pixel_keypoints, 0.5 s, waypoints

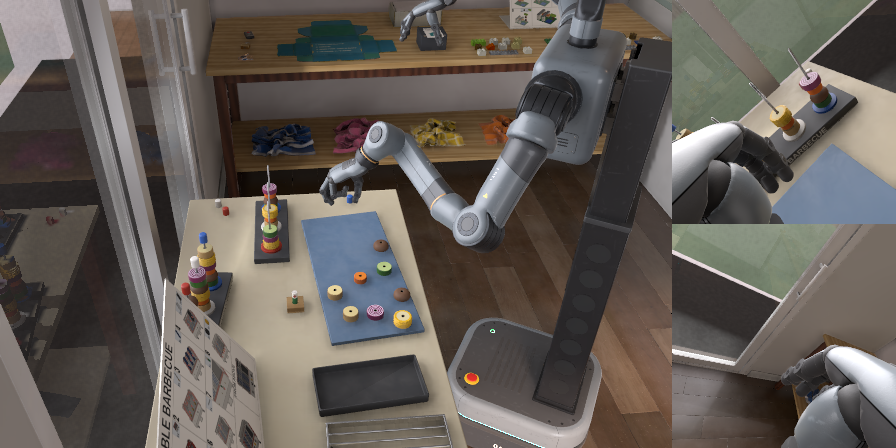R 261 -565 1977, 1 80 60, -89 -27 38, 96, tips 17 -13 122, 29 106 123, 6 107 125, -18 107 121. L 20 -70 1746, 1 80 60, 100 1 -2, 47, tips 17 -15 124, 26 -78 125, 6 -78 125, -13 -40 66. Base. Camera 1121, -1 -80 -60

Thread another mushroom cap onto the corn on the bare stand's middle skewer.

R587164500602228500566219500 L545446491557502491530502491t500500500i500500500m500500500r500500500 B500500500
